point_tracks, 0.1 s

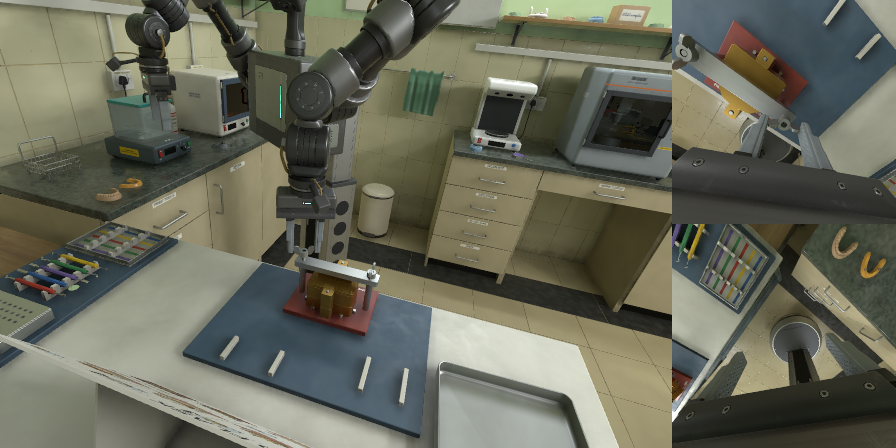R -464 -275 921, -9 87 48, -57 -44 70, 110. L -65 44 707, -8 88 47, -99 -1 -15, 43. Base. Camera 526, 9 -87 -48
0: (153.0, 70.6, 0.864)
1: (165.8, 125.5, 0.876)
2: (155.2, 114.2, 0.967)
10: (305.6, 190.2, 0.651)
11: (287.5, 244.5, 0.702)
12: (318.3, 244.7, 0.711)
base: (0.000, 0.000, 0.000)

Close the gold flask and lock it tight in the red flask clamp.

0: (153.1, 70.5, 0.864)
1: (165.8, 125.4, 0.876)
2: (155.2, 114.2, 0.967)
10: (305.5, 192.8, 0.653)
11: (289.9, 246.8, 0.705)
12: (315.8, 246.9, 0.713)
